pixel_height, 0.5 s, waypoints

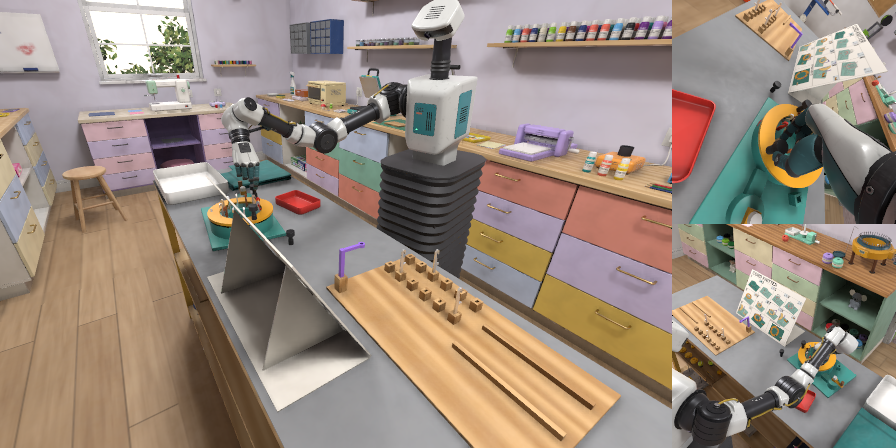R -268 382 1012, 0 100 0, 44 0 -90, 10, tips 15 30 124, 15 64 125, 7 45 62, -10 43 56, -22 41 51. Base. Camera 504, 0 46 89, 100 -1 0

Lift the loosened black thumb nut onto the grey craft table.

R253181132500504499490t500518494i503481494m500499501r500500500l500500500 B500500500
